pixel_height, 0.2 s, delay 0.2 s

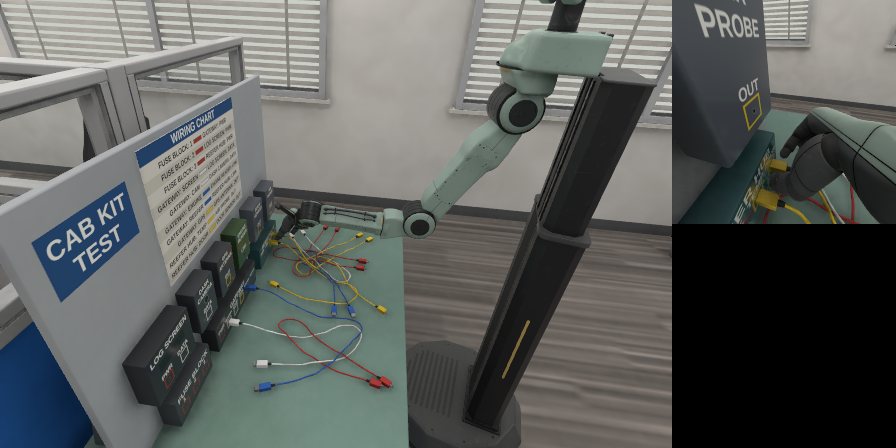R -184 765 1147, -56 82 9, 16 0 99, 15, tips 20 32 149, 20 81 150, 8 51 84, -13 49 77. Base. Camera 816, 2 53 85, 100 -4 0

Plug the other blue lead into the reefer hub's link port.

R282229067500500500499t500501500i500499500m499501505r500500503 B500500500
